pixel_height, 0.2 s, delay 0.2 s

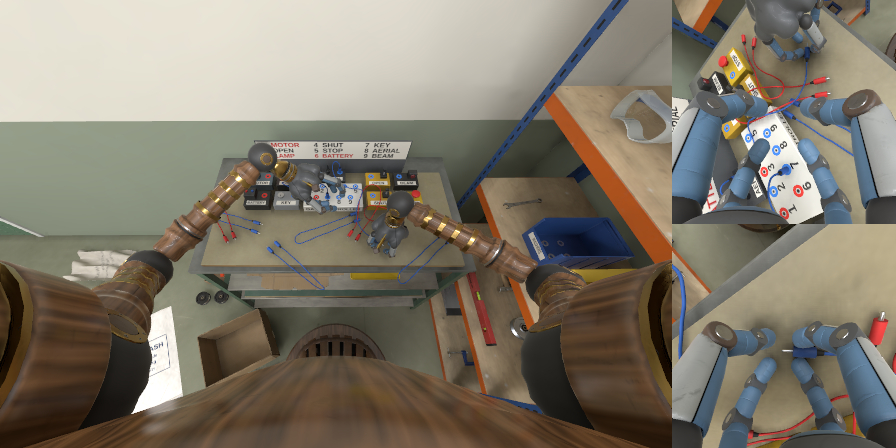R 193 880 411, 0 100 0, -21 0 98, 34, tips 0 -27 179, 27 0 178, 0 27 178, -27 0 179. L -11 703 508, 70 71 0, 0 0 -100, 58, tips 0 38 179, 39 0 179, 0 -39 179, -38 0 179. Base. Head 0 60. Camera 919, 0 87 50, 100 0 0

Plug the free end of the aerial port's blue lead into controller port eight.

R383243038500500500477t500513496i485500495m500485495r516500495 L332198216500500500499i500500500m500500500r500500500 B500500500 E501500
